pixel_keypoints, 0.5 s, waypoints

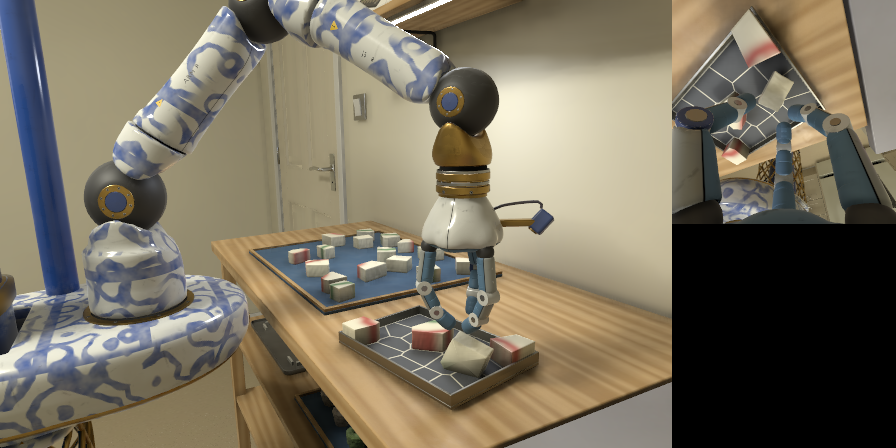R 151 112 568, 4 98 19, -56 18 -81, 30, tips 0 -42 147, 12 7 147, -12 7 147. Base. Camera 310, -4 -98 -19

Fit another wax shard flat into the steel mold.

R624515505630648507615672501t500498500i500500500m500500500 B500500500
